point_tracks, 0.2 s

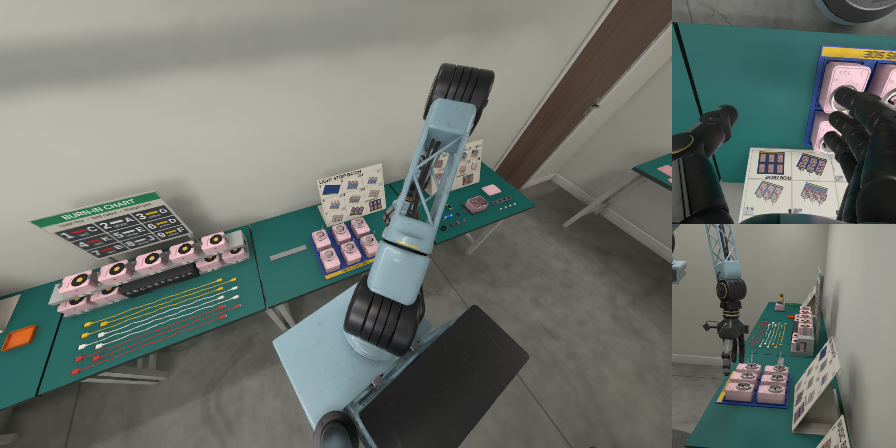R 333 -16 1167, 0 60 80, -93 30 -23, 109, tips 0 -67 176, 30 65 178, 0 66 179, -30 65 178. Camera 1936, 0 -60 -80
0: (404.8, 204.7, 1.071)
1: (409.5, 216.3, 1.182)
2: (388.2, 223.7, 1.153)
3: (0.000, -0.067, 0.176)
4: (0.030, 0.065, 0.178)
5: (0.000, 0.066, 0.179)
6: (-0.030, 0.065, 0.178)

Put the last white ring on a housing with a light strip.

0: (414.4, 202.5, 1.068)
1: (418.4, 214.3, 1.179)
2: (397.0, 221.7, 1.149)
3: (0.000, -0.068, 0.176)
4: (0.030, 0.066, 0.178)
